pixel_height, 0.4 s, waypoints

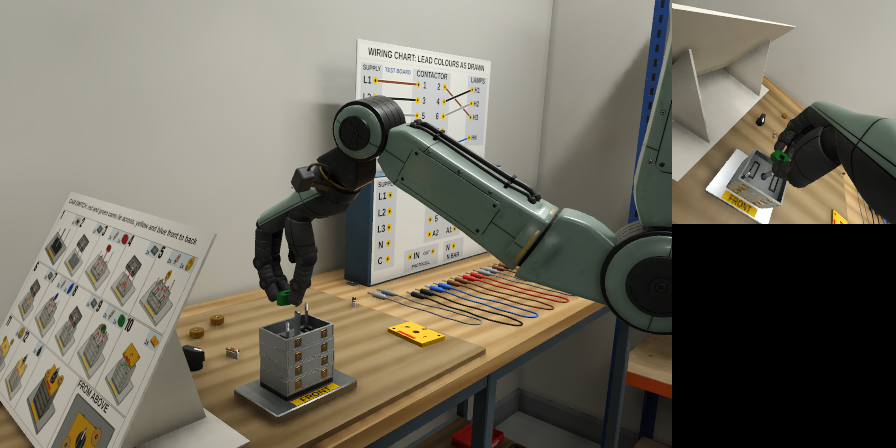R -65 237 737, -1 100 1, -72 -1 69, 12, tips 19 39 148, 30 71 149, 8 70 149, -14 52 67. Base. Camera 399, 0 19 98, 100 -2 0

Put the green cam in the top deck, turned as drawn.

R296295157499501498488t501510498i500495498m500495498r500500500 B500500500
